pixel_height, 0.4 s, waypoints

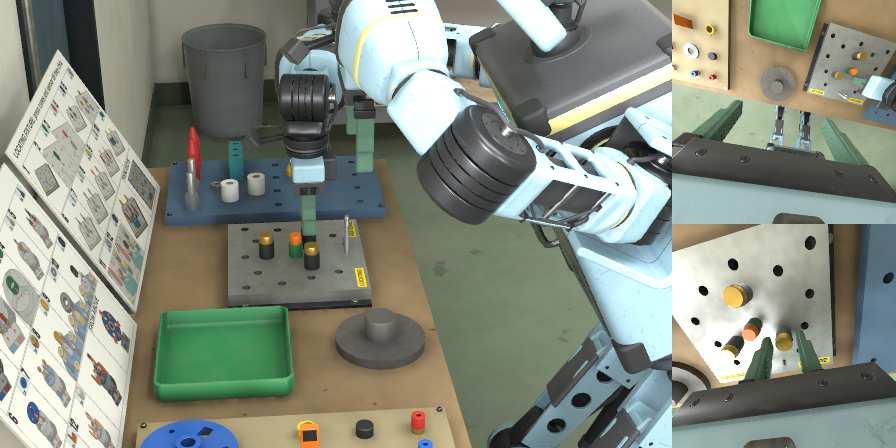R -47 811 1558, 1 100 0, -9 0 100, 32. L 28 574 1320, 0 100 0, -9 0 100, 110. Base. Camera 855, 0 46 89, 100 0 0

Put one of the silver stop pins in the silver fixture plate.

R306212058 L358142281 B500500500
